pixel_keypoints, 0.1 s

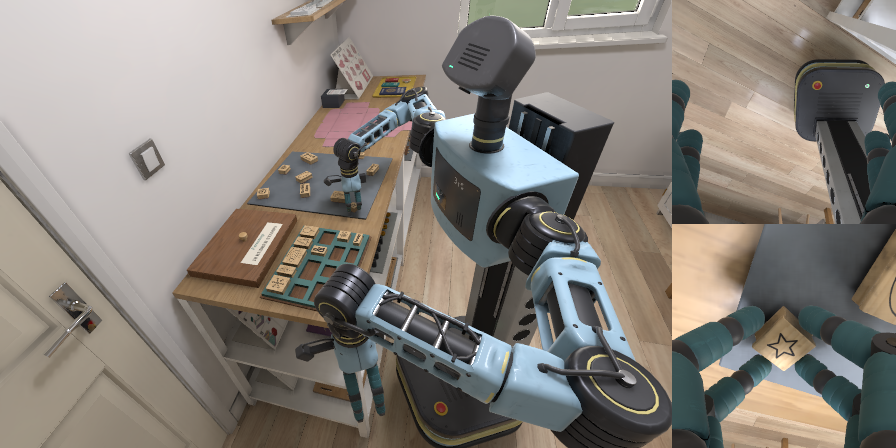R 63 -70 1238, 13 76 64, -7 -64 77, 20, tips 18 -19 130, 19 17 130, -19 15 129, -19 -17 130. L 41 267 609, 12 76 64, -22 -61 77, 112, tips 19 66 131, 19 -66 131, -19 -66 131, -19 66 131. Base. Camera 777, -12 -76 -64

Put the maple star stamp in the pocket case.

R513428501517476497516464504t500499501i500504501m500506501r500496501 L515666500513673500532777500 B500500500
